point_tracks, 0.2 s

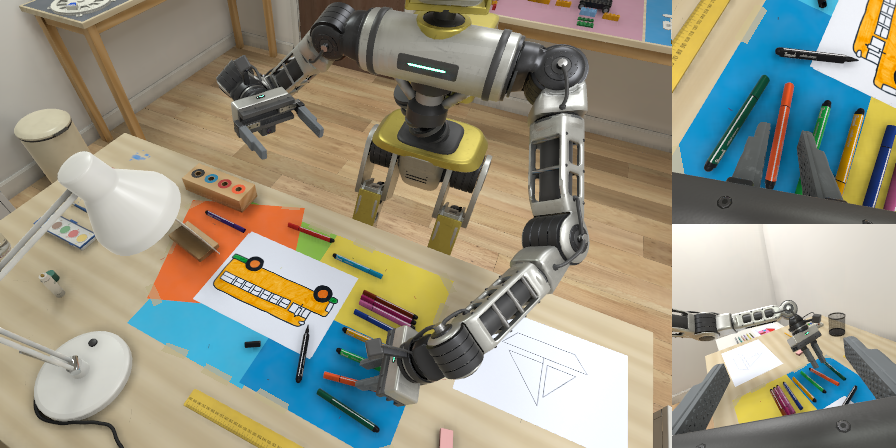R -82 -152 730, 59 68 -44, -80 41 -43, 110. L 53 268 717, -55 43 72, 26 -73 63, 28. Base. Camera 777, -1 -66 -75
0: (256.5, 102.8, 0.783)
1: (319.0, 128.0, 0.758)
2: (257.8, 151.0, 0.702)
10: (410.8, 361.1, 0.631)
11: (367.6, 360.6, 0.732)
12: (361.9, 386.7, 0.702)
base: (0.000, 0.000, 0.000)

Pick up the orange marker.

0: (256.6, 102.8, 0.783)
1: (319.1, 128.0, 0.758)
2: (257.9, 151.0, 0.702)
10: (412.1, 362.0, 0.630)
11: (368.5, 361.3, 0.731)
12: (363.0, 387.5, 0.701)
